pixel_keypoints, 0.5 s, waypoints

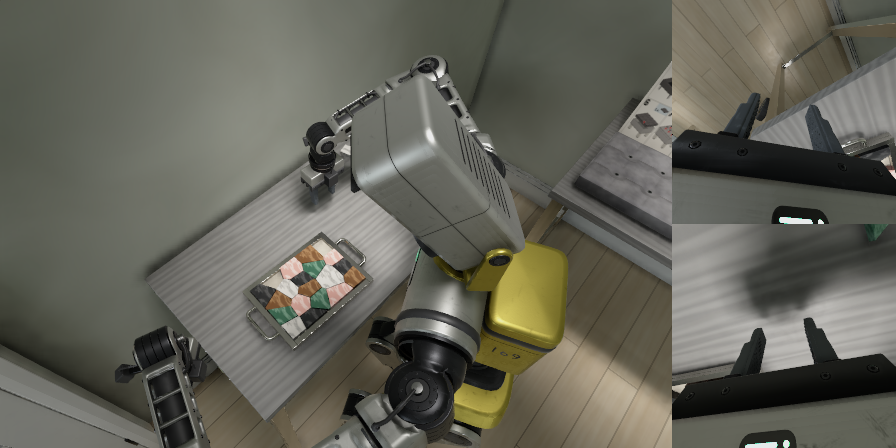R -36 -83 1172, -1 58 81, 75 -53 39, 49. L -287 324 851, 0 58 81, 3 -81 58, 59. Base. Camera 1766, 0 -58 -82

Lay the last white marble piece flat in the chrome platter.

R511337600503393591515373594 L339710501362708501353768501 B500500500
